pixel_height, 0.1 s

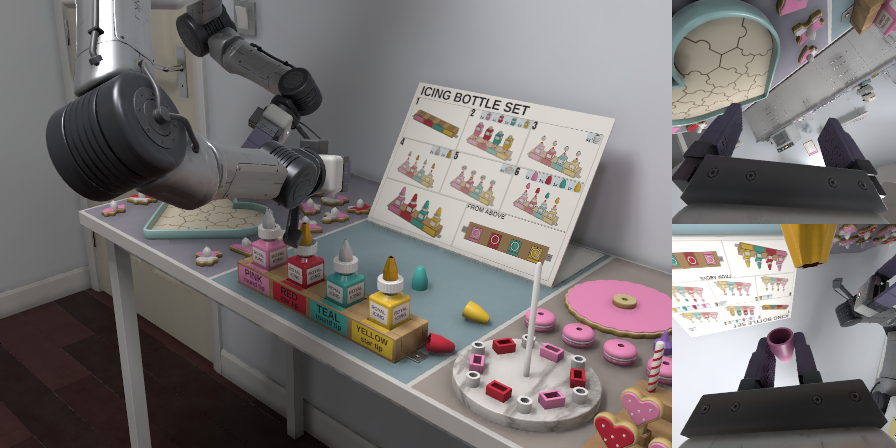R -2 363 1112, 41 25 88, -91 6 41, 26. L -163 430 1389, -53 64 -56, 14 -59 -80, 94. Base. Camera 570, 0 38 93, 100 0 0

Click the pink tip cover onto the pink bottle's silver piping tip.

R296177192527518487491 L250158140 B500500500
